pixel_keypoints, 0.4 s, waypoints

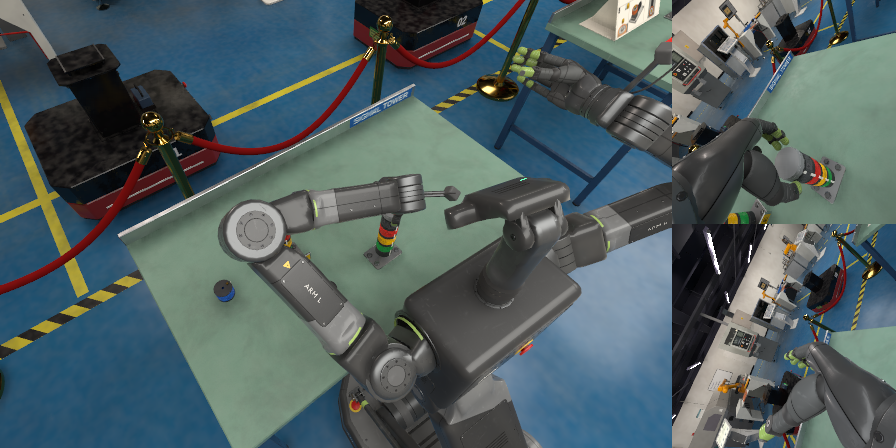R 355 -305 702, -93 -34 13, 33 -60 73, 96, tips 15 -12 123, 21 106 124, 4 106 125, -13 107 122, -28 104 102. L 142 -35 931, -1 56 83, 5 83 -56, 57, tips 15 -11 124, 24 -83 125, 6 -83 125, -10 -40 66, -22 -39 59. Base. Camera 970, 1 -56 -83

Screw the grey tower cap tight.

R750286501687272501684246501t500500500 L562431500570490509541466491t500500500i500500500m500499500r500500499l500500500 B500500500
